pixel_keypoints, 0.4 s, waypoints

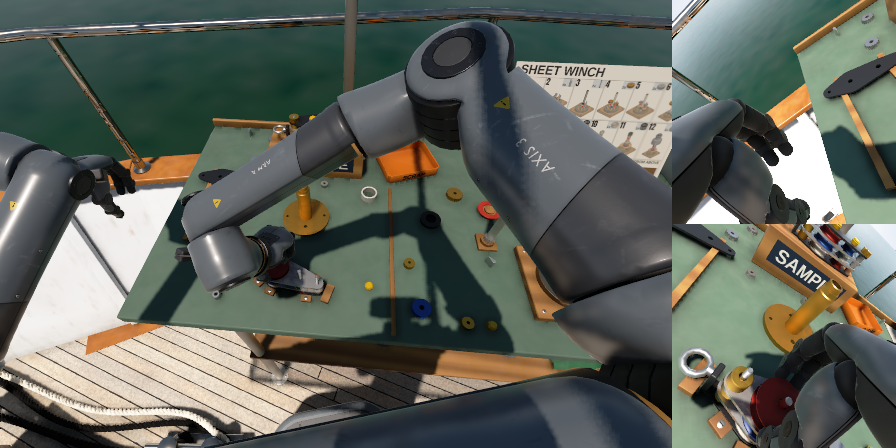R -127 80 623, 0 59 81, 36 -76 55, 48, tips 17 12 123, 26 76 125, 6 76 124, -14 43 56. L -433 -49 610, -2 60 80, 17 79 -59, 46, tips 17 -15 124, 26 -78 125, 6 -78 125, -13 -40 67. Base. Head -10 54. Camera 608, 0 -59 -81

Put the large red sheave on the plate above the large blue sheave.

R426506499429579496446534501t500497500i500503500m500503500r500499500 L248393500283479503290446497t500500500i500501500m500500500r500500500 B500500500
